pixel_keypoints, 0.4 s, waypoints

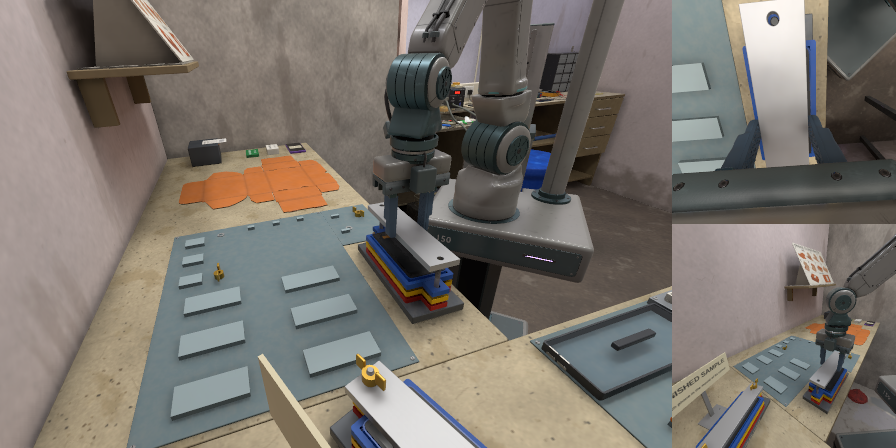R 120 3 550, 4 88 47, 95 -18 26, 50. Base. Camera 371, -4 -88 -47

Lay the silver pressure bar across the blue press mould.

R575408511556513515582505505 B500500500
